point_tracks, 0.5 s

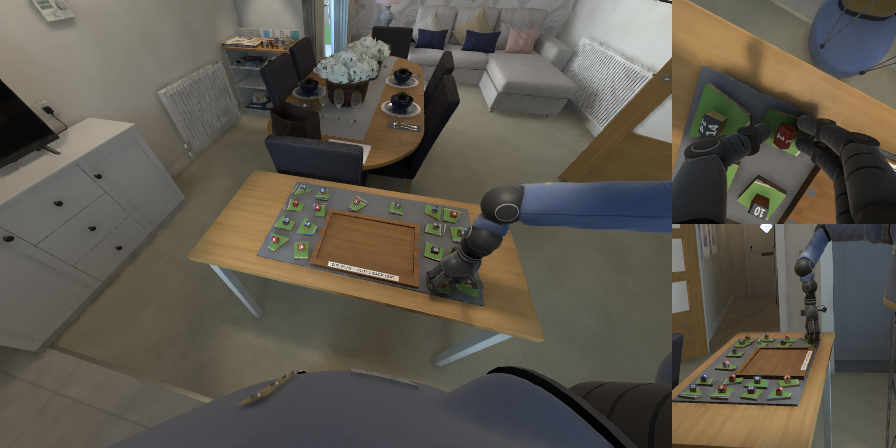R 372 202 765, 0 64 77, -99 11 -9, 33, tips 0 -29 176, 15 27 178, -15 27 178. Base. Camera 767, -1 -64 -77
0: (458.4, 264.8, 0.673)
1: (451.1, 281.2, 0.767)
2: (436.4, 283.3, 0.763)
3: (0.000, -0.029, 0.176)
4: (0.015, 0.027, 0.178)
5: (-0.015, 0.027, 0.178)
base: (0.000, 0.000, 0.000)

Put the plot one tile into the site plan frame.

0: (458.0, 264.9, 0.675)
1: (448.8, 281.5, 0.769)
2: (437.9, 283.0, 0.766)
3: (0.000, -0.019, 0.176)
4: (0.015, 0.020, 0.178)
5: (-0.015, 0.020, 0.178)
